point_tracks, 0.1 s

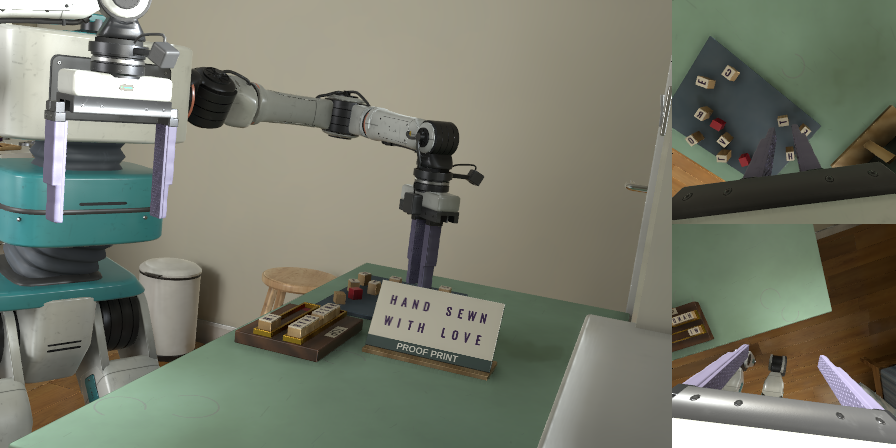R -281 -18 1017, -11 98 18, -73 4 -68, 128. L 152 101 1501, -11 98 17, 43 20 -88, 30. Base. Camera 418, 11 -98 -17
0: (113.9, 111.1, 0.996)
1: (160.2, 206.8, 1.067)
2: (50.1, 210.3, 0.966)
10: (426.6, 214.1, 1.480)
11: (425.3, 282.3, 1.479)
12: (411.1, 275.1, 1.522)
base: (0.000, 0.000, 0.000)

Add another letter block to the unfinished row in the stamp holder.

0: (113.6, 111.2, 0.995)
1: (159.9, 206.9, 1.067)
2: (49.7, 210.4, 0.966)
10: (427.4, 218.4, 1.483)
11: (426.6, 286.4, 1.482)
12: (412.0, 279.2, 1.526)
